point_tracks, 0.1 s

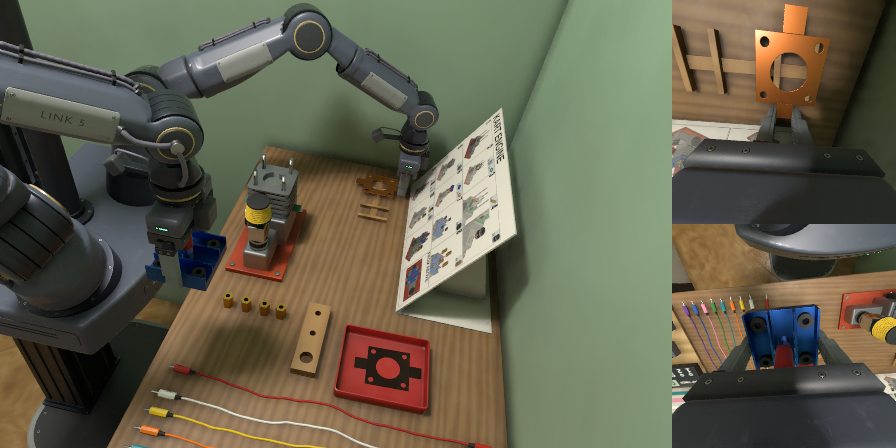R -219 47 751, -10 73 68, 19 -65 73, 88. L 169 -92 1289, -10 73 68, 19 -66 73, 21. Base. Camera 1623, 10 -73 -68
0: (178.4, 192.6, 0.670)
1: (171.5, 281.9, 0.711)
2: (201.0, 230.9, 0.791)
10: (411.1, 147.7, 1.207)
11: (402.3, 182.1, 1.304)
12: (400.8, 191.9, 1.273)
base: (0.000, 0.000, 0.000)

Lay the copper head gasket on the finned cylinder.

0: (178.3, 191.8, 0.669)
1: (173.0, 278.6, 0.714)
2: (199.7, 232.3, 0.786)
10: (411.0, 146.5, 1.204)
11: (401.8, 183.4, 1.293)
12: (401.1, 188.2, 1.278)
